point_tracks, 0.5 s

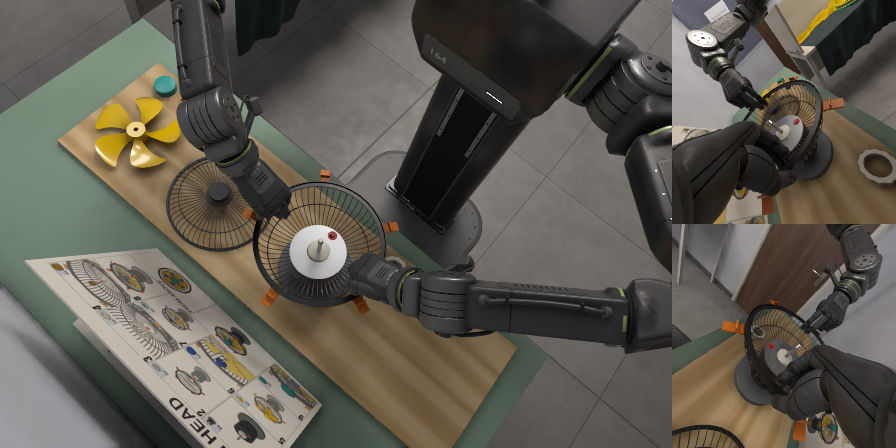R -105 -30 857, -8 38 92, 77 61 -18, 3, tips 13 31 104, 20 47 106, 6 47 105, -9 36 47, -18 35 43. L 54 94 821, -10 37 92, 78 61 -16, 4, tips 13 -33 104, 19 -49 105, 5 -49 105, -8 -35 47, -18 -35 43. Base. Camera 947, 10 -38 -92
0: (269.5, 171.0, 0.747)
1: (266.8, 200.7, 0.860)
2: (277.1, 208.9, 0.855)
3: (0.013, 0.031, 0.104)
4: (0.020, 0.047, 0.106)
5: (0.006, 0.047, 0.105)
6: (-0.009, 0.036, 0.047)
7: (-0.018, 0.035, 0.043)
10: (382.7, 258.3, 0.711)
11: (374.9, 286.2, 0.819)
12: (363.1, 276.8, 0.823)
13: (0.013, -0.033, 0.104)
14: (0.019, -0.049, 0.105)
15: (0.005, -0.049, 0.105)
16: (-0.008, -0.035, 0.047)
17: (-0.018, -0.035, 0.043)
base: (0.000, 0.000, 0.000)

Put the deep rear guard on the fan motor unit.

0: (270.3, 172.7, 0.751)
1: (267.3, 202.4, 0.863)
2: (276.3, 209.5, 0.860)
3: (0.015, 0.044, 0.099)
4: (0.018, 0.037, 0.102)
5: (0.005, 0.040, 0.102)
6: (-0.009, 0.035, 0.047)
10: (382.5, 259.5, 0.715)
11: (373.9, 286.5, 0.824)
12: (364.1, 278.8, 0.827)
13: (0.013, -0.042, 0.100)
14: (0.018, -0.042, 0.102)
15: (0.005, -0.043, 0.102)
16: (-0.008, -0.036, 0.047)
